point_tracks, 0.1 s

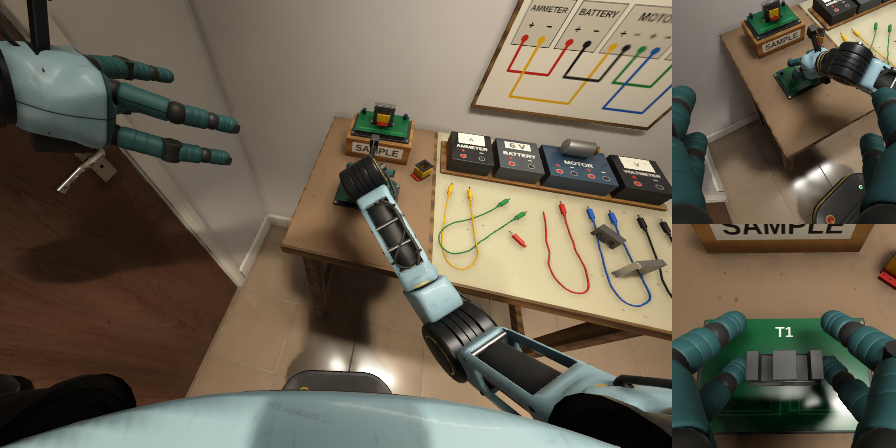R 88 -122 677, 18 -19 96, 97 20 -14, 48, tips 19 -32 131, 19 32 131, -19 33 132, -19 -33 131. L -168 -125 296, 54 -19 82, 73 59 -35, 112, tips 19 66 131, 19 -66 131, -19 -66 131, -19 66 131. Base. Camera 556, 0 -56 -83
0: (365.8, 177.1, 0.562)
1: (356.0, 173.9, 0.682)
2: (381.7, 178.5, 0.673)
3: (0.019, -0.032, 0.131)
4: (0.019, 0.032, 0.131)
5: (-0.019, 0.033, 0.132)
6: (-0.019, -0.033, 0.131)
10: (29.5, 88.9, 0.198)
11: (221.0, 140.7, 0.273)
12: (159.1, 89.6, 0.319)
13: (0.019, 0.066, 0.131)
14: (0.019, -0.066, 0.131)
15: (-0.019, -0.066, 0.131)
16: (-0.019, 0.066, 0.131)
base: (0.000, 0.000, 0.000)

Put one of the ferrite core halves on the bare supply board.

0: (366.3, 178.6, 0.565)
1: (356.3, 175.1, 0.686)
2: (381.9, 179.7, 0.677)
5: (-0.019, 0.018, 0.129)
6: (-0.019, -0.019, 0.130)
10: (29.5, 88.9, 0.198)
11: (221.1, 140.8, 0.273)
12: (159.0, 89.5, 0.319)
